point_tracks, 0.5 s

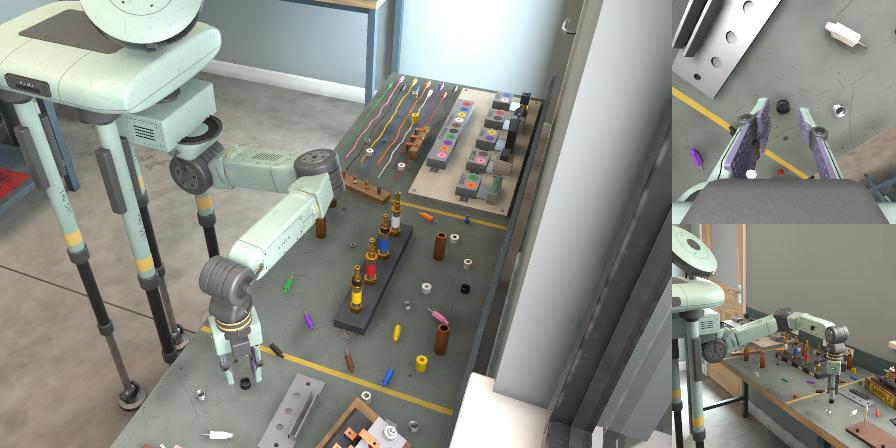R -179 282 1153, 0 77 64, -94 23 -26, 36. Base. Camera 1854, 0 -77 -64
0: (234.6, 329.2, 1.076)
1: (255.9, 366.1, 1.161)
2: (227.1, 374.6, 1.146)
base: (0.000, 0.000, 0.000)

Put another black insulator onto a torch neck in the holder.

0: (236.6, 338.5, 1.093)
1: (252.2, 375.7, 1.174)
2: (234.4, 381.0, 1.165)
